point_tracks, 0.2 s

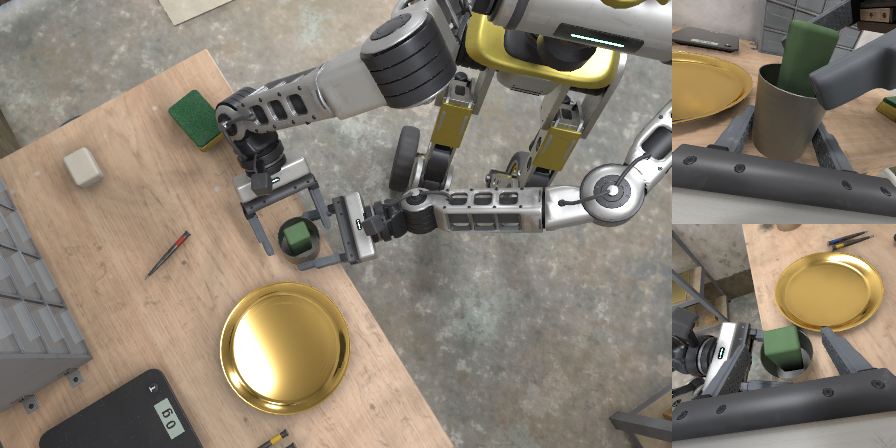R -62 15 941, 33 82 47, -90 42 -10, 88. L -60 34 1013, -96 27 11, -24 -95 21, 67. Camera 1016, 1 -22 -98
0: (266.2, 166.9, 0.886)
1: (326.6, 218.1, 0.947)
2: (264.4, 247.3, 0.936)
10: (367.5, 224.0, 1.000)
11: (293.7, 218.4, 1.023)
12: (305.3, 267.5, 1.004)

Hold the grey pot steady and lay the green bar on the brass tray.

0: (266.5, 164.7, 0.881)
1: (326.2, 218.1, 0.941)
2: (262.7, 245.6, 0.931)
10: (367.5, 224.0, 1.000)
11: (294.2, 220.1, 1.022)
12: (304.9, 265.6, 1.005)
